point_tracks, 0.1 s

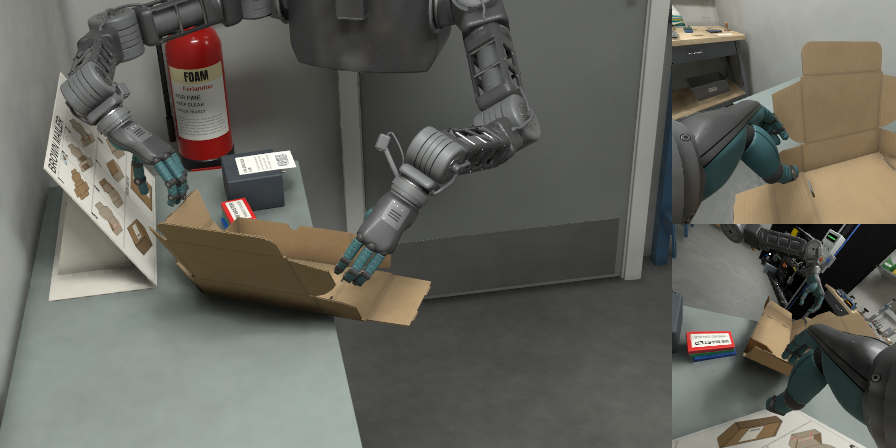R -314 -60 1964, 11 87 48, 87 14 -47, 66, tips 16 6 124, 21 87 125, 4 87 125, -13 88 122. L 21 59 1782, -47 61 63, 32 -55 77, 44, tips 15 -17 124, 21 -76 125, 3 -76 125, -13 -77 121. Base. Camera 1897, -5 -86 -51
0: (147.8, 129.3, 1.907)
1: (142.0, 187.0, 1.984)
2: (180.1, 193.1, 1.944)
3: (0.016, 0.006, 0.124)
4: (0.021, 0.087, 0.125)
5: (0.004, 0.087, 0.125)
6: (-0.013, 0.088, 0.122)
10: (384.9, 213.6, 1.706)
11: (354.0, 247.6, 1.807)
12: (341.9, 270.3, 1.757)
13: (0.015, -0.017, 0.124)
14: (0.021, -0.076, 0.125)
15: (0.003, -0.076, 0.125)
16: (-0.013, -0.077, 0.121)
base: (0.000, 0.000, 0.000)

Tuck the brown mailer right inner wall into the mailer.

0: (147.8, 129.4, 1.907)
1: (142.0, 187.0, 1.984)
2: (180.1, 193.2, 1.944)
10: (397.2, 247.7, 1.701)
11: (356.0, 265.5, 1.804)
12: (344.7, 292.5, 1.759)
base: (0.000, 0.000, -0.001)
